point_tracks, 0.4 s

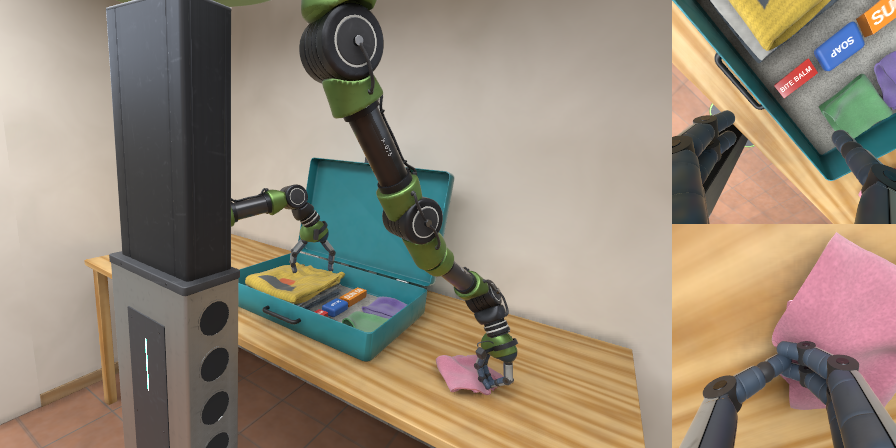R 412 425 1011, -8 96 26, -60 -25 76, 0, tips 0 -2 140, 12 2 143, -12 2 143. L -75 137 1214, -6 97 23, 97 1 22, 99, tips 0 59 146, 12 -57 146, -12 -57 146. Base. Camera 636, 6 -97 -23
0: (498.6, 343.1, 0.980)
1: (493.4, 385.1, 1.003)
2: (486.6, 380.8, 1.018)
3: (0.000, -0.002, 0.140)
4: (0.012, 0.002, 0.143)
5: (-0.012, 0.002, 0.143)
10: (313.2, 229.5, 1.186)
11: (329.8, 265.6, 1.227)
12: (292.8, 266.2, 1.200)
13: (0.000, 0.059, 0.146)
14: (0.012, -0.057, 0.146)
15: (-0.012, -0.057, 0.146)
base: (0.000, 0.000, 0.000)

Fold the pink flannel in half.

0: (499.5, 335.2, 0.974)
1: (494.4, 377.6, 0.997)
2: (487.5, 373.4, 1.012)
3: (0.000, 0.016, 0.129)
4: (0.012, -0.013, 0.135)
5: (-0.012, -0.012, 0.135)
10: (313.1, 229.5, 1.186)
11: (329.8, 265.6, 1.227)
12: (292.6, 266.3, 1.200)
14: (0.012, -0.058, 0.146)
15: (-0.012, -0.058, 0.146)
